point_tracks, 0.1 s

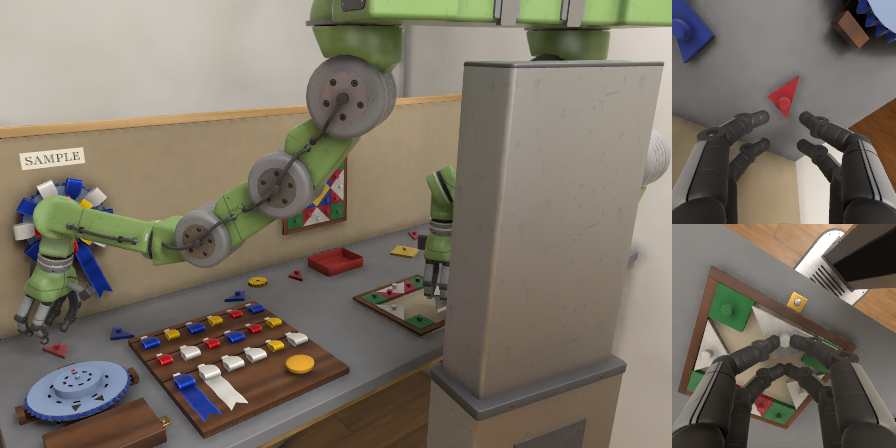R 233 159 1235, -1 95 31, -38 29 -88, 8, tips 18 -11 146, 18 13 146, -18 6 145, -18 -5 145. L -580 209 1088, -30 87 38, -30 29 -91, 32, tips 18 24 147, 18 -24 146, -18 -24 147, -18 24 146. Base. Camera 1452, 0 -95 -31
0: (440.6, 243.5, 1.197)
1: (438.4, 290.4, 1.247)
2: (435.8, 295.4, 1.222)
3: (0.018, -0.011, 0.146)
4: (0.018, 0.013, 0.146)
5: (-0.018, 0.006, 0.145)
6: (-0.018, -0.005, 0.145)
10: (52.1, 277.2, 1.042)
11: (35.6, 333.4, 1.064)
12: (56.1, 321.2, 1.112)
13: (0.018, 0.024, 0.147)
14: (0.018, -0.024, 0.146)
15: (-0.018, -0.024, 0.147)
16: (-0.018, 0.024, 0.146)
base: (0.000, 0.000, 0.000)

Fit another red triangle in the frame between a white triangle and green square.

0: (441.1, 243.5, 1.197)
1: (438.5, 291.2, 1.244)
2: (436.6, 294.7, 1.226)
3: (0.018, 0.000, 0.142)
4: (0.018, -0.002, 0.139)
5: (-0.018, -0.008, 0.139)
6: (-0.018, 0.008, 0.138)
10: (53.0, 276.9, 1.043)
11: (36.4, 333.1, 1.064)
12: (56.9, 320.9, 1.112)
16: (-0.018, 0.025, 0.146)
